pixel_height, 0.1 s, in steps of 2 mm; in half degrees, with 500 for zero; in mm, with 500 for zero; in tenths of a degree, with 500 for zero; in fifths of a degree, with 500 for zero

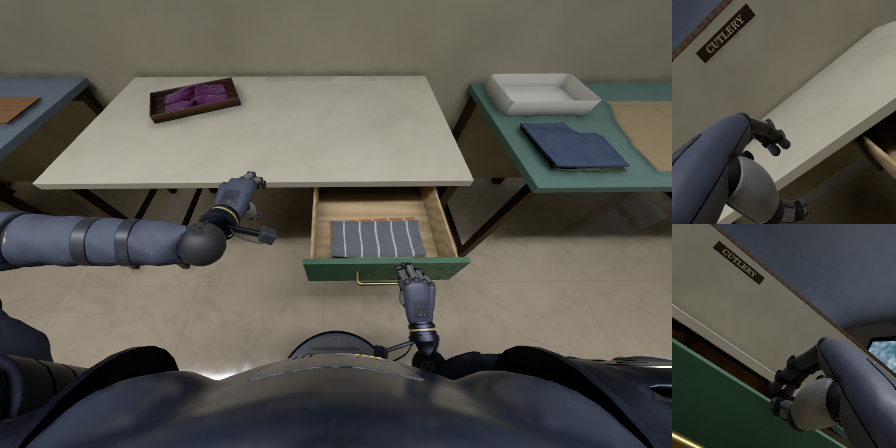R 175 581 220, -4 52 85, -2 -85 52, 3, tips 15 38 124, 24 55 126, 6 56 125, -10 40 66, -21 39 60. L -198 450 361, 3 86 50, -5 50 -86, 60, tips 15 -9 125, 23 -84 126, 6 -84 126, -10 -40 66, -22 -39 60. Base. Head 0 57. Camera 1403, 0 84 54, 100 0 0

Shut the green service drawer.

R393273401505502500499t500500500i500500500m500500500r500500499l500500500 L258199476500500500501t500500500i500500500m500500500r500500500l500500500 B500500500
